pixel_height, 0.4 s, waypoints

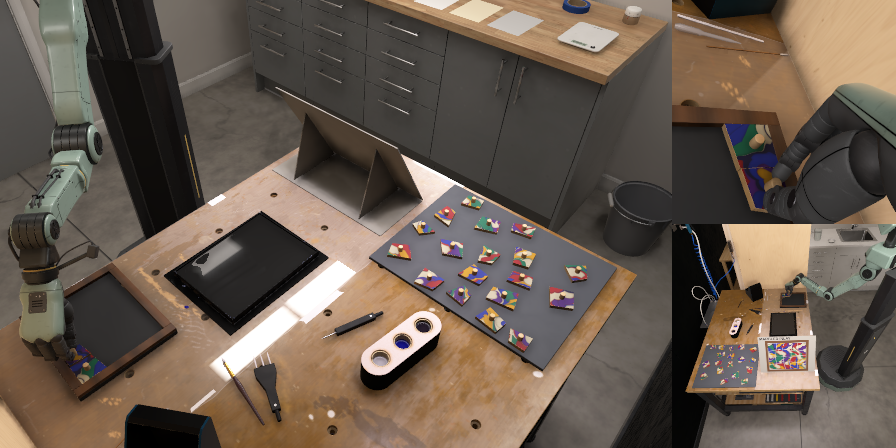R -559 982 642, 0 100 0, 10 0 -99, 0, tips 19 43 149, 22 70 150, 8 53 86, -13 49 77. Base. Camera 1027, 0 69 72, 100 0 0

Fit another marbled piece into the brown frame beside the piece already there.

R068350042500500500500t499503500i500498499m500500500r500499501 B500500500
